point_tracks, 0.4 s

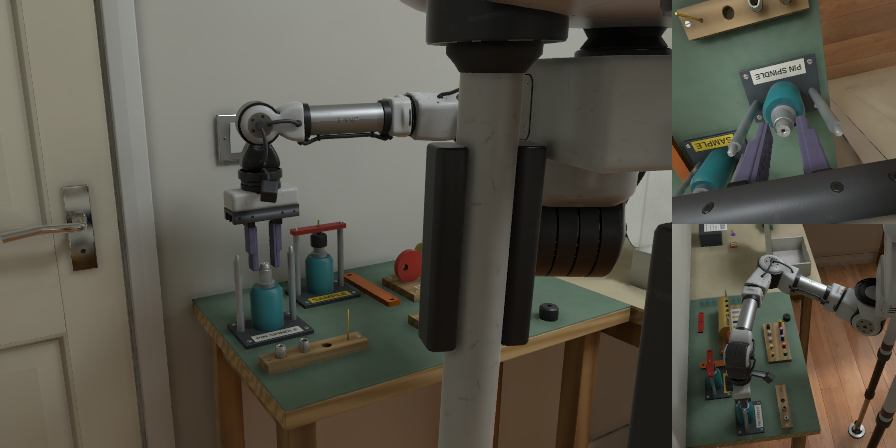R -117 60 964, 1 97 26, -88 14 -46, 26. Base. Camera 420, -1 -97 -25
0: (260.0, 187.9, 0.933)
1: (276.5, 257.4, 0.975)
2: (250.1, 262.0, 0.953)
base: (0.000, 0.000, 0.000)

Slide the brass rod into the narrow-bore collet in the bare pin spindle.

0: (265.6, 175.7, 0.922)
1: (279.8, 246.9, 0.962)
2: (257.8, 250.6, 0.944)
